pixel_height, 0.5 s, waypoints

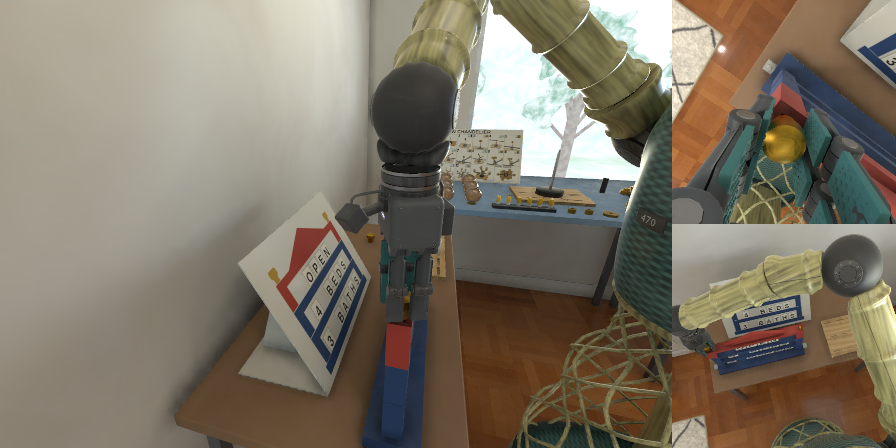R 81 251 344, 1 100 1, -6 -1 100, 26. Camera 515, -1 39 92, 100 2 0

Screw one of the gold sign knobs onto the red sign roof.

R403300260500500500474
